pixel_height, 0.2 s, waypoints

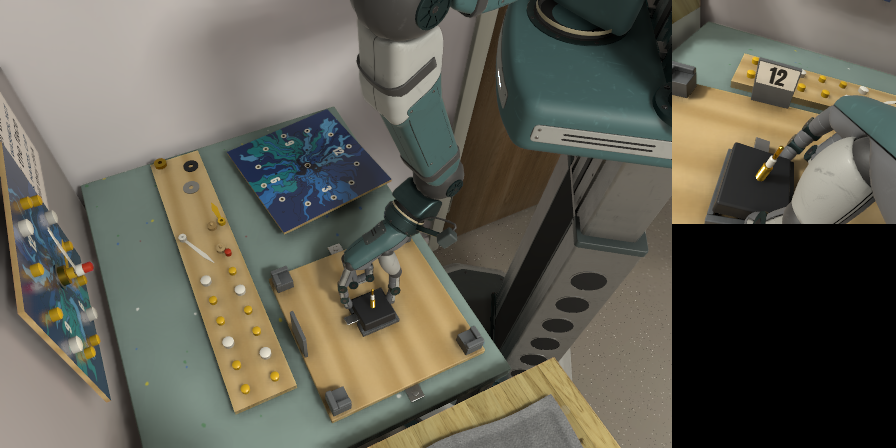R 50 807 447, 5 91 -41, -99 0 -13, 35, tips 16 13 124, 15 81 125, 6 45 63. Base. Camera 840, 0 80 60, 100 1 0

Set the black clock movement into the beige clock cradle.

R368297033499501500485t500510499i501490499m500500500 B500500500
